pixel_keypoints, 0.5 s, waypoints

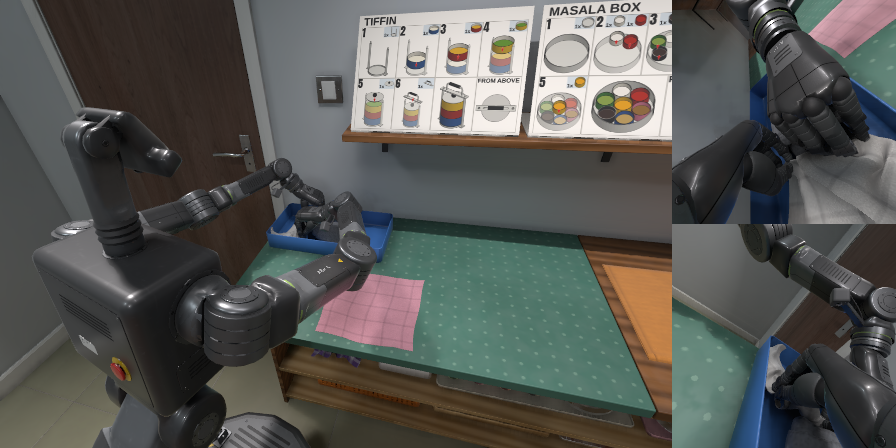R -118 37 1206, -29 69 66, -86 -50 14, 0, tips 13 40 126, 23 45 124, 5 49 126, -12 47 122, -28 49 109. L -75 -18 1284, 9 77 63, -98 -5 21, 0, tips 16 -42 121, 21 -56 124, 4 -42 123, -13 -47 122, -28 -49 109. Base. Camera 1509, -7 -83 -55

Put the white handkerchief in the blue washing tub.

R474478500468518499463513499t505531488i496490495m500491496l501500500 L475451499477492500482492500t501490497i499509496m500502499r500500500l500500500
